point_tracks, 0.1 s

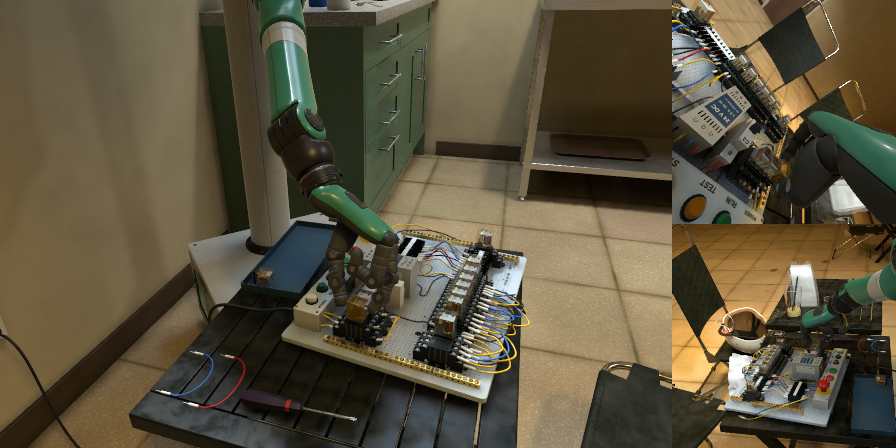R 32 110 746, -12 99 6, 89 14 -44, 17, tips 20 33 153, 23 86 155, 9 55 80. Camera 530, -3 -89 -45
0: (366.3, 217.3, 0.739)
1: (345.2, 294.6, 0.754)
2: (367.4, 299.6, 0.738)
3: (0.020, 0.033, 0.153)
4: (0.023, 0.086, 0.155)
5: (0.009, 0.055, 0.080)

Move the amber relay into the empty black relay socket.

0: (367.1, 220.0, 0.741)
1: (342.5, 296.5, 0.758)
2: (371.6, 302.9, 0.737)
3: (0.022, 0.026, 0.153)
4: (0.022, 0.090, 0.155)
5: (0.009, 0.055, 0.088)
